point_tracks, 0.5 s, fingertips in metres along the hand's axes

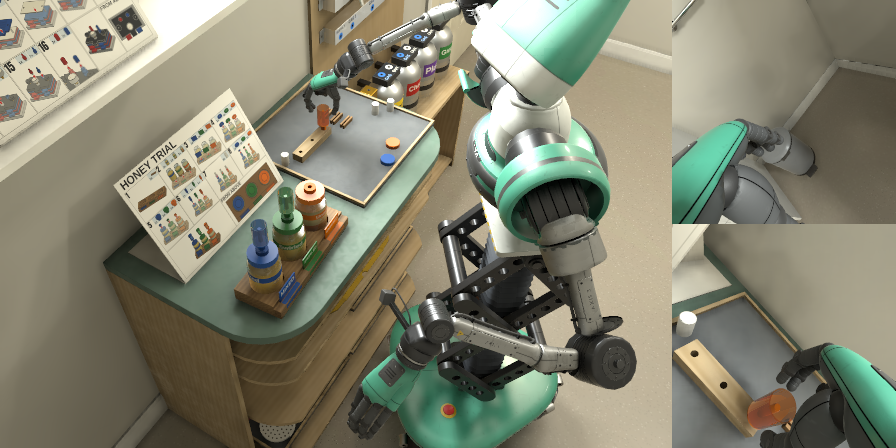R -38 -333 1877, 0 66 75, -95 -22 20, 51, tips 15 14 124, 24 80 125, 6 80 125, -10 41 66, -21 39 59. L 78 333 1196, 1 68 74, 79 -45 41, 96, tips 15 12 123, 21 -106 124, 4 -106 125, -12 -107 122, -28 -104 102. Base. Camera 2083, -1 -67 -74
0: (321.1, 73.2, 1.787)
1: (333.6, 110.2, 1.870)
2: (310.2, 105.6, 1.884)
3 thumb: (0.015, 0.014, 0.124)
4 index: (0.024, 0.080, 0.125)
5 middle: (0.006, 0.080, 0.125)
6 ring: (-0.010, 0.041, 0.066)
7 little: (-0.021, 0.039, 0.059)
10: (379.5, 370.1, 1.108)
11: (400.7, 385.8, 1.220)
12: (352.4, 421.5, 1.173)
13 thumb: (0.015, 0.012, 0.123)
14 index: (0.021, -0.106, 0.124)
15 middle: (0.004, -0.106, 0.125)
16 ring: (-0.012, -0.107, 0.122)
17 little: (-0.028, -0.104, 0.102)
base: (0.000, 0.000, 0.000)

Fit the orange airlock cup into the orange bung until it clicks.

0: (321.2, 77.2, 1.797)
1: (333.0, 113.7, 1.880)
2: (310.9, 109.3, 1.894)
3 thumb: (0.015, 0.017, 0.124)
4 index: (0.024, 0.077, 0.125)
5 middle: (0.006, 0.077, 0.125)
6 ring: (-0.010, 0.041, 0.065)
7 little: (-0.022, 0.039, 0.059)
10: (379.5, 370.0, 1.108)
11: (400.7, 385.7, 1.220)
12: (352.4, 421.4, 1.173)
